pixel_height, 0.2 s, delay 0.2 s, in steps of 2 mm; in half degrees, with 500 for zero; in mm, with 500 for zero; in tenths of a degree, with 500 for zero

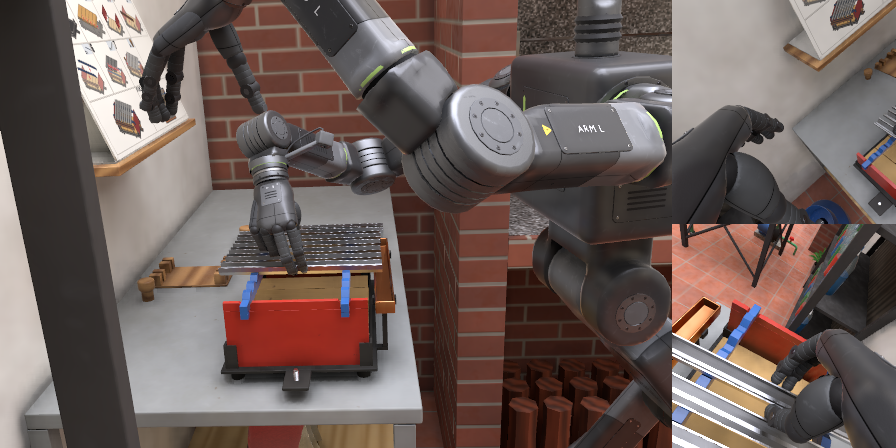R -80 387 983, 20 98 7, -3 7 -100, 21, tips 16 26 124, 23 62 125, 7 62 126, -10 42 56, -22 42 51. L -149 96 753, 9 98 18, 95 -3 -30, 96, tips 15 12 123, 21 -106 124, 4 -106 125, -13 -107 122, -28 -104 102. Base. Camera 1364, -1 31 95, 100 5 0

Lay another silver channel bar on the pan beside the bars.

R304241503500500500503t500501500i500503500m500504500r500499502l500499503 B500500500
